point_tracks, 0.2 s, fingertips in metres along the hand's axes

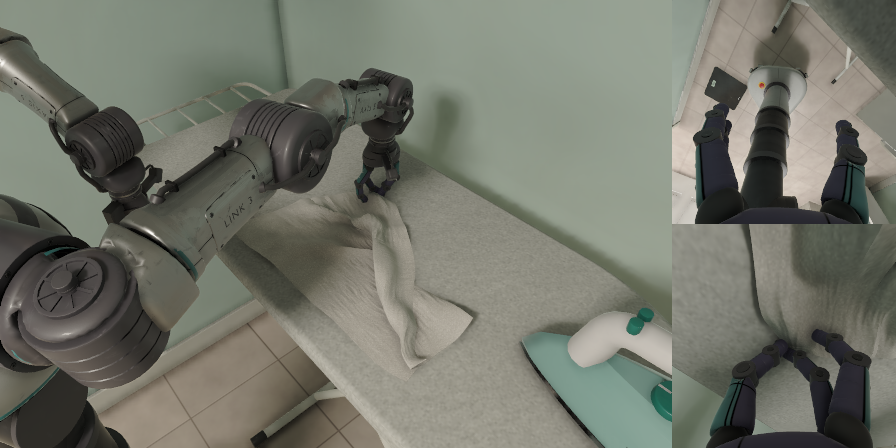R 69 -53 829, 3 70 72, -97 21 -16, 6, tips 0 -3 97, 8 27 97, -8 2 98. L -248 36 703, 6 75 66, 94 19 -30, 83, tips 0 50 96, 8 -49 97, -8 -49 97. Camera 1404, -6 -75 -66
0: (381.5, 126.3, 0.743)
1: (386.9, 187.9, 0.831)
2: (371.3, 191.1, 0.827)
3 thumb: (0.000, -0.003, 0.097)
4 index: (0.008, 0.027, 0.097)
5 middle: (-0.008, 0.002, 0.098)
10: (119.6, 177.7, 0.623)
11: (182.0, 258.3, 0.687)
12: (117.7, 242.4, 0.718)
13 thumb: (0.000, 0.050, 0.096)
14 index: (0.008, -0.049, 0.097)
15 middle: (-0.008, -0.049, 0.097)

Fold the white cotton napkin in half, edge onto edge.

0: (381.4, 128.0, 0.746)
1: (384.9, 189.7, 0.833)
2: (372.8, 192.2, 0.830)
3 thumb: (0.000, 0.009, 0.090)
4 index: (0.008, 0.017, 0.096)
5 middle: (-0.008, -0.009, 0.092)
10: (119.9, 177.6, 0.623)
11: (182.3, 258.2, 0.687)
12: (118.0, 242.3, 0.718)
